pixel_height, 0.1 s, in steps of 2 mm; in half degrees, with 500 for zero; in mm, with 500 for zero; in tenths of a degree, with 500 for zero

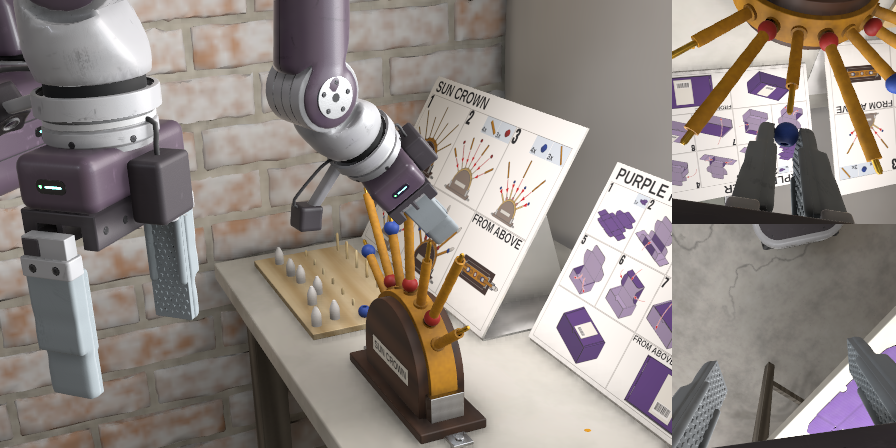R -138 243 502, 0 100 0, 38 0 92, 94. L 87 323 899, 52 73 44, -32 -31 90, 17. Base. Camera 1317, -2 34 94, 100 5 0

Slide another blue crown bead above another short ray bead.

R129332537500500500500 L434224494499500500496 B500500500
